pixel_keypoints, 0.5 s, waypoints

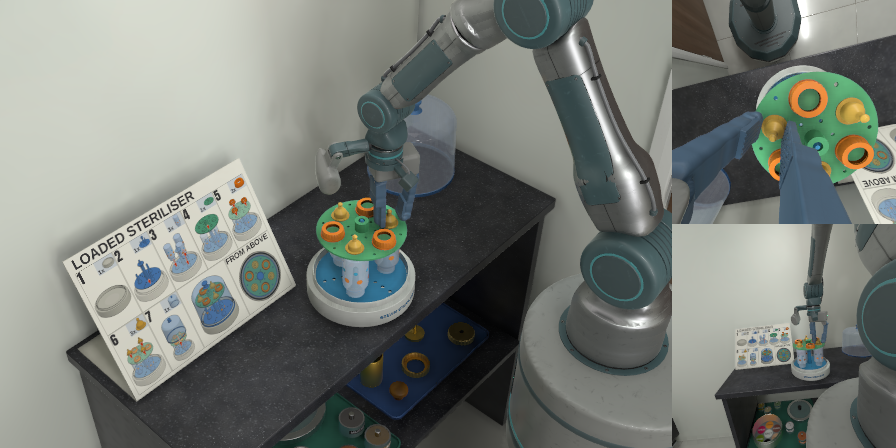R 88 -12 1704, 1 76 65, -96 20 -22, 28. Base. Camera 2101, -1 -76 -65

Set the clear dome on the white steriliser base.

R548381492557456493536462494 B500499500
